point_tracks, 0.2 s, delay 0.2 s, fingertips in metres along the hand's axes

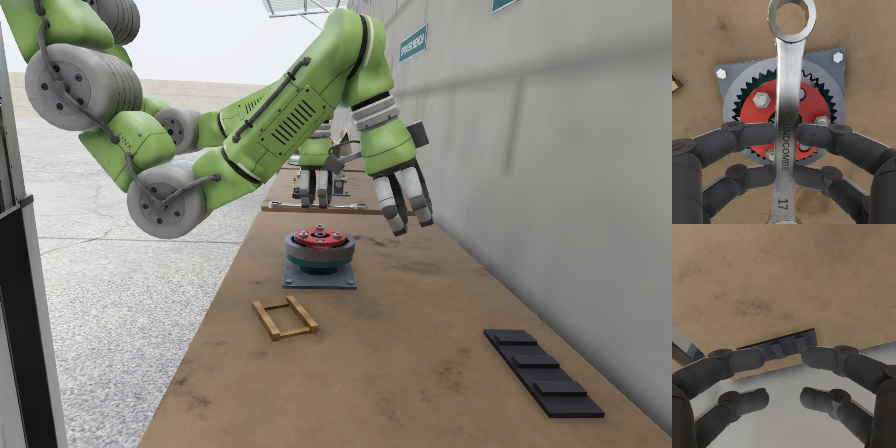R 113 3 582, 38 89 24, 19 -33 93, 25, tips 18 -21 131, 18 21 130, -18 20 131, -18 -20 131. L -40 -33 891, 0 96 27, 10 -27 96, 12, tips 19 15 129, 18 -13 130, -18 -13 130, -18 15 130. Base. Camera 346, 5 -96 -26
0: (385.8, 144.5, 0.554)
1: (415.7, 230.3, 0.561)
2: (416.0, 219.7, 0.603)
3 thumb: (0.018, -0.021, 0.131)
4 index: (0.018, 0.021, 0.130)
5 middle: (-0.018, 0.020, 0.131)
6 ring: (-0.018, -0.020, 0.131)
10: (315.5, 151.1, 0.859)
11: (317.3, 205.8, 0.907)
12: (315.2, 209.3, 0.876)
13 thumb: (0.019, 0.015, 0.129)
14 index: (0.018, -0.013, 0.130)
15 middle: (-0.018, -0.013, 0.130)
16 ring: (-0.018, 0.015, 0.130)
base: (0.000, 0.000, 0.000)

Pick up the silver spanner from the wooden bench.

0: (385.6, 144.5, 0.554)
1: (415.6, 230.4, 0.561)
2: (415.8, 219.7, 0.603)
6 ring: (-0.018, -0.020, 0.130)
10: (321.6, 167.3, 0.849)
11: (319.3, 222.6, 0.890)
12: (319.5, 225.1, 0.871)
13 thumb: (0.019, 0.013, 0.128)
14 index: (0.018, -0.010, 0.129)
15 middle: (-0.018, -0.009, 0.128)
16 ring: (-0.018, 0.009, 0.126)
